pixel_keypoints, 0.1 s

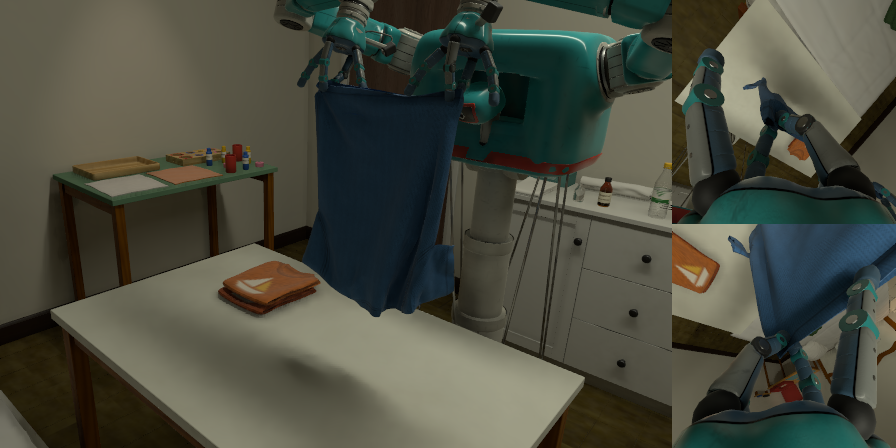R -12 -263 1025, -32 95 0, -59 -19 -78, 0, tips 0 0 124, 83 0 119, 0 12 127, -75 0 122. L 180 -205 851, -31 95 0, -58 -20 -79, 0, tips 0 -4 121, 76 0 122, 0 -12 127, -76 0 122. Base. Camera 655, 3 -94 -33

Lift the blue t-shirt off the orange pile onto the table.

R512204499497297501488289497t500521484i501500498m500464472r500500500 L636199499610303499615310499t500481485i500500499m500540467 B500500502
